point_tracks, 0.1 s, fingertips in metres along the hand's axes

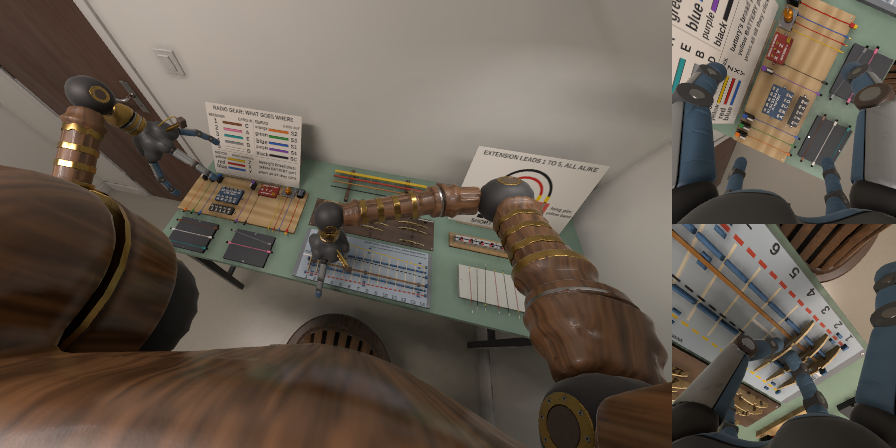R -26 123 829, -3 50 87, -97 -22 9, 9, tips 0 -14 179, 140 0 162, 0 14 179, -140 0 162. L -487 -200 775, 31 35 88, 79 42 -45, 195, tips 0 110 179, 110 0 179, 0 -110 179, -110 0 179. Base. Camera 1635, 0 -50 -87
0: (328.0, 242.6, 0.725)
1: (331.7, 257.2, 0.827)
2: (324.2, 255.4, 0.830)
3 thumb: (0.000, -0.014, 0.179)
4 index: (0.140, 0.000, 0.162)
5 middle: (0.000, 0.014, 0.179)
6 ring: (-0.140, 0.000, 0.162)
10: (159.6, 141.7, 0.670)
11: (211.3, 175.1, 0.727)
12: (179.5, 156.3, 0.824)
13 thumb: (0.000, 0.110, 0.179)
14 index: (0.110, 0.000, 0.179)
15 middle: (0.000, -0.110, 0.179)
16 ring: (-0.110, 0.000, 0.179)
base: (0.000, 0.000, 0.000)

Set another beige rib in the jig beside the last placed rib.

0: (327.8, 242.2, 0.723)
1: (331.5, 256.9, 0.825)
2: (324.0, 255.2, 0.828)
4 index: (0.145, 0.000, 0.158)
6 ring: (-0.145, 0.000, 0.158)
10: (159.6, 141.7, 0.670)
11: (211.3, 175.1, 0.727)
12: (179.6, 156.3, 0.824)
